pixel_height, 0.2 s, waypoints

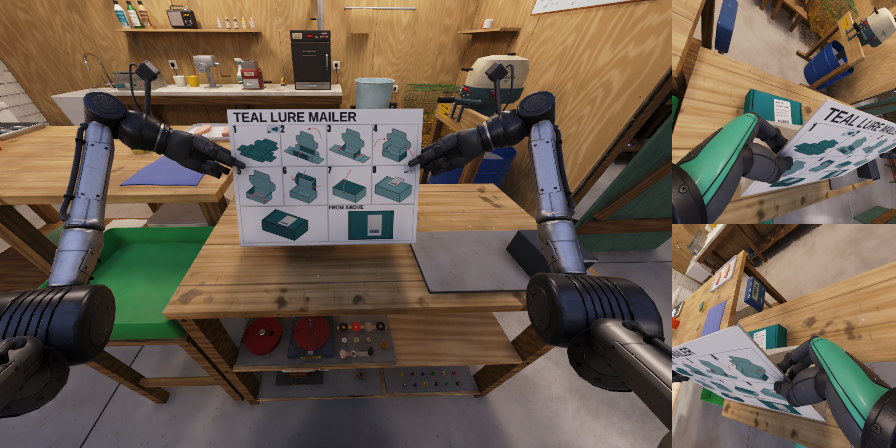R 174 212 483, -90 37 -25, -3 50 86, 0, tips 15 38 124, 26 49 125, 2 51 123, -10 43 56, -22 42 51. L -210 212 471, 91 37 -19, 3 -51 -86, 0, tips 14 -39 123, 22 -52 125, 5 -52 124, -11 -43 56, -22 -42 51. Base. Head -2 32. Camera 476, 0 63 78, 100 0 0

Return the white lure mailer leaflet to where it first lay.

R412162264500500500501t501526489i493486492m503489493r500500500l500500500 L240164264500500500500t503476489i498513494m500511494r500500500l500500500 B486534501
